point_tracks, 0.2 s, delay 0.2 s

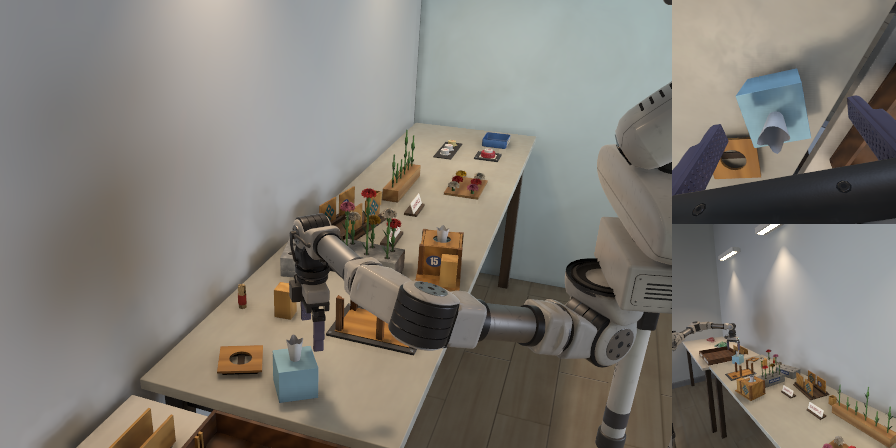R -50 219 1442, -2 91 40, 25 40 -88, 110. Base. Camera 1742, 2 -91 -40
0: (311.3, 277.4, 1.394)
1: (304.5, 312.3, 1.500)
2: (318.0, 345.5, 1.385)
base: (0.000, 0.000, 0.000)

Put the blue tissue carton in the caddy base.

0: (306.6, 282.3, 1.401)
1: (300.6, 317.1, 1.505)
2: (312.7, 349.6, 1.393)
